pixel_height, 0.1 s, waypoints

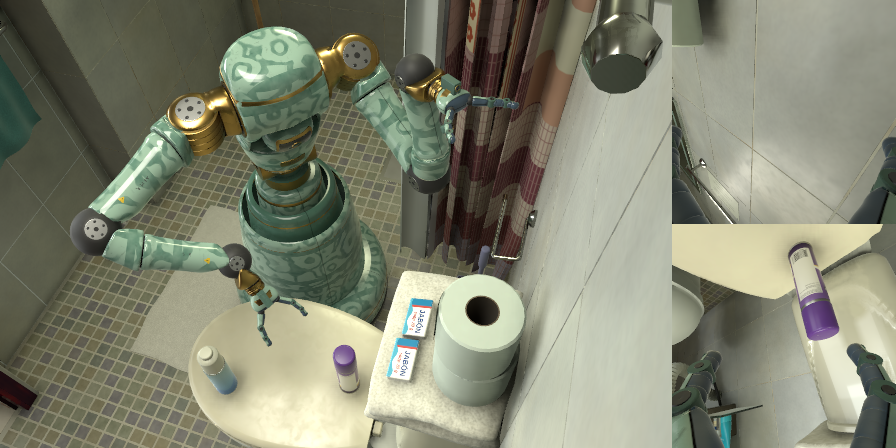R -194 1073 505, 49 73 -48, 78 -12 62, 80, tips 0 -46 96, 0 45 97. L 171 666 636, 57 -9 -82, 82 8 56, 83, tips 0 64 87, 0 -64 87. Camera 1284, -7 82 57, 100 9 0

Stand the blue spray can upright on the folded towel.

R263319149483524497500t500500500i500500500 L486123619501501500500t500500500i500500500
